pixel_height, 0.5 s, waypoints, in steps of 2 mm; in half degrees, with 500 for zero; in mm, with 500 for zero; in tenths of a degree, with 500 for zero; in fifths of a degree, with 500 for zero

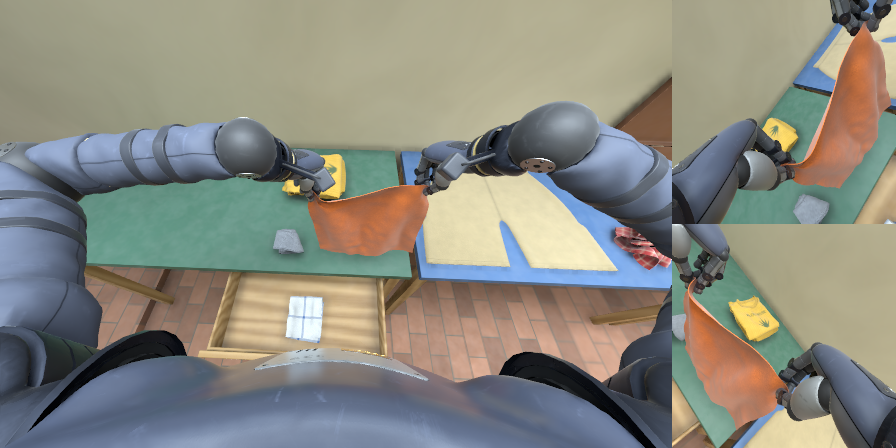R 185 356 305, -1 100 0, -35 0 94, 0, tips 14 44 122, 21 55 125, 4 55 124, -12 51 122, -28 53 109. L -52 388 319, 0 100 0, -46 0 -89, 0, tips 14 -40 126, 22 -50 126, 4 -51 126, -13 -47 122, -27 -49 109. Base. Head 3 58. Camera 1523, 0 85 53, 100 0 0

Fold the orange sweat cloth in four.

R425189584500500500500t502506498i499494498m500499499r500500500l500500500 L312194568500500500500t502481493i498510497m500505498r500500500l500500500 B413500500 E499500
